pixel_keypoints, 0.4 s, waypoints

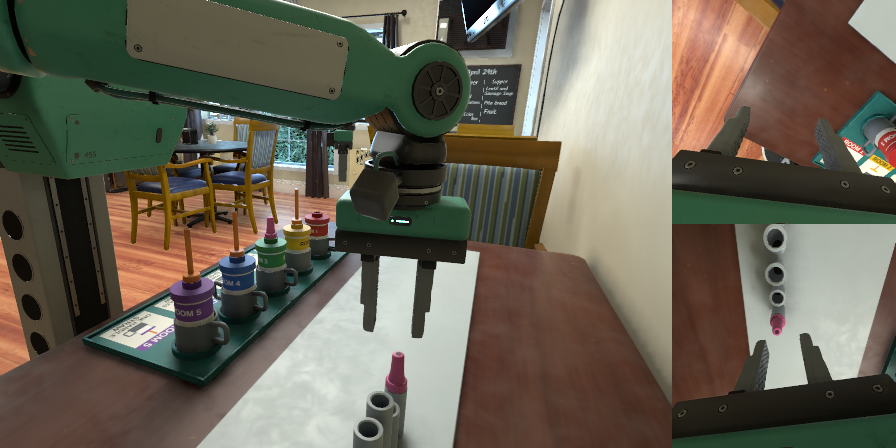R 56 92 368, -2 95 30, -98 -8 19, 35. L 18 -136 1044, -2 96 28, 0 28 -96, 72. Base. Camera 326, 2 -96 -28

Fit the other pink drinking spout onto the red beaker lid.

R571478487592664486534652487 L506358500 B500500500
